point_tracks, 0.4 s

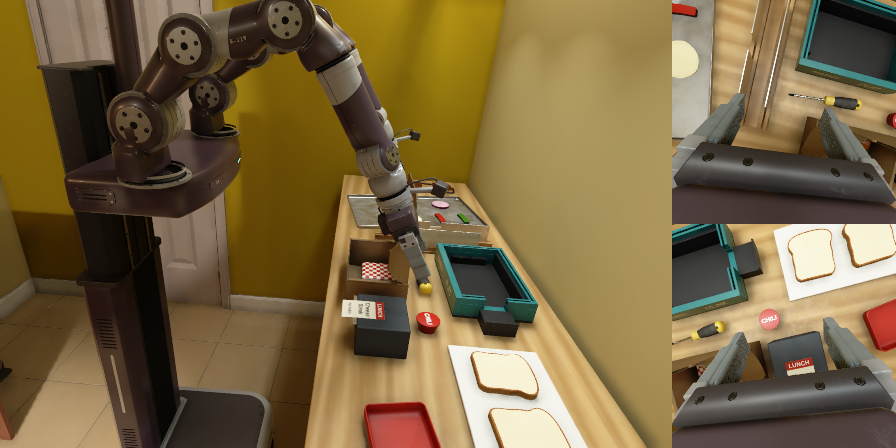R 169 69 824, 42 85 33, -13 41 -90, 94. L 195 -97 1183, 42 82 38, 0 42 -91, 94. Base. Camera 606, 6 -91 -42
0: (397.4, 206.0, 0.785)
1: (417.8, 244.4, 0.875)
2: (420.7, 272.1, 0.773)
10: (387.2, 152.5, 1.137)
11: (405.8, 196.5, 1.131)
12: (399.7, 182.9, 1.234)
base: (0.000, 0.000, 0.000)

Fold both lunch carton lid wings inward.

0: (397.2, 212.1, 0.809)
1: (417.3, 248.9, 0.899)
2: (420.0, 276.3, 0.796)
10: (387.9, 161.0, 1.131)
11: (406.6, 205.3, 1.125)
12: (400.6, 191.0, 1.228)
